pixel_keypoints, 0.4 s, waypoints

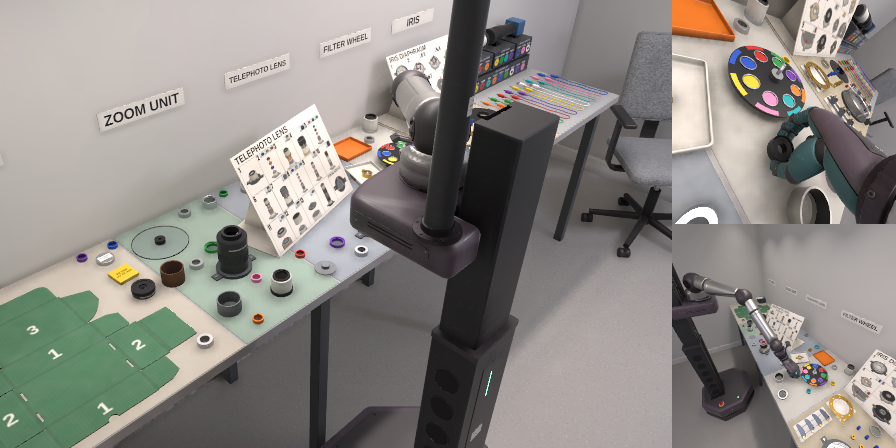R 280 -160 2071, -3 82 57, 23 -55 80, 37, tips 15 21 124, 24 73 125, 6 73 125, -10 40 62, -21 39 56. Base. Camera 1056, 3 -82 -57

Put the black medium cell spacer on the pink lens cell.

R582373479577426482579417477t501514497i499491498m500492498r500500496l500501496 B500501500
